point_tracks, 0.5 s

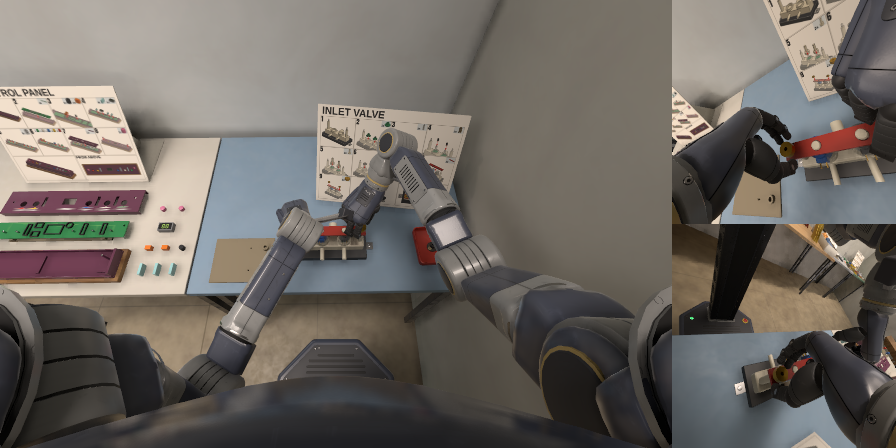R 70 8 774, 0 46 89, -67 66 -34, 31, tips 14 23 124, 24 70 126, 6 69 125, -10 40 66, -21 39 59. L -86 10 772, 0 47 88, 30 84 -45, 31, tips 16 -23 124, 24 -70 126, 6 -70 125, -10 -40 66, -22 -39 59. Base. Head 0 62. Camera 817, 0 -47 -88
0: (365.0, 202.6, 0.667)
1: (367.0, 219.8, 0.782)
2: (354.7, 232.5, 0.765)
3: (0.014, 0.023, 0.124)
4: (0.024, 0.070, 0.126)
5: (0.006, 0.069, 0.125)
6: (-0.010, 0.040, 0.066)
7: (-0.021, 0.039, 0.059)
10: (297.7, 203.0, 0.666)
11: (305.3, 235.1, 0.760)
12: (300.5, 218.9, 0.783)
13: (0.016, -0.023, 0.124)
14: (0.024, -0.070, 0.126)
15: (0.006, -0.070, 0.125)
16: (-0.010, -0.040, 0.066)
17: (-0.022, -0.039, 0.059)
base: (0.000, 0.000, 0.000)
head: (0.000, 1.081)

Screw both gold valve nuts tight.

0: (365.4, 202.0, 0.668)
1: (360.7, 219.9, 0.782)
2: (361.4, 231.7, 0.765)
3: (0.015, 0.033, 0.124)
4: (0.024, 0.060, 0.126)
5: (0.006, 0.062, 0.125)
10: (298.3, 202.6, 0.666)
11: (308.7, 229.6, 0.768)
12: (297.5, 223.9, 0.776)
13: (0.015, -0.031, 0.124)
14: (0.024, -0.059, 0.126)
15: (0.006, -0.061, 0.125)
16: (-0.010, -0.040, 0.065)
17: (-0.021, -0.039, 0.059)
head: (-0.003, 1.080)
